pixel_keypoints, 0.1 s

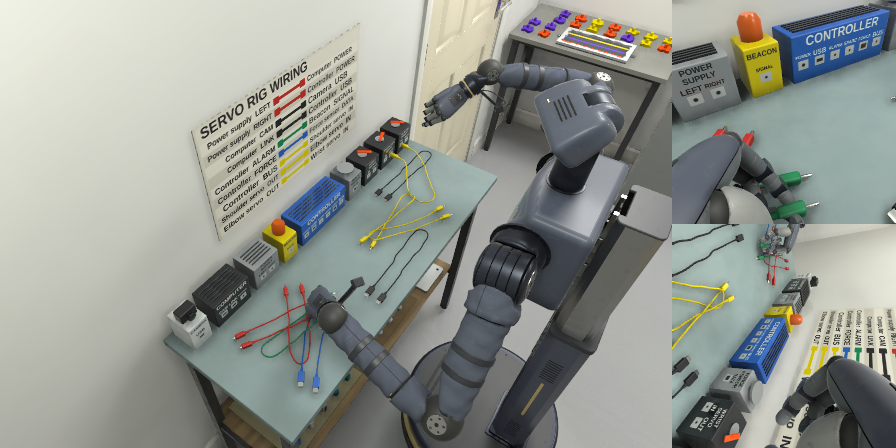R 285 -317 1532, -53 22 82, -59 60 -54, 9, tips 15 30 124, 15 64 126, 6 43 74, -10 40 66, -21 38 59. L -2 218 1367, 35 34 87, 70 52 -49, 1, tips 15 -35 124, 16 -58 126, 6 -44 70, -10 -40 62, -21 -39 56. Base. Camera 1172, 0 -68 -73

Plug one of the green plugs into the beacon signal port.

R619321500594340502588349499t500500500i500500500m500500500r500500500l500500500 L482598492500614494497611491t501486496i502514495m500500497r500500497l500500498
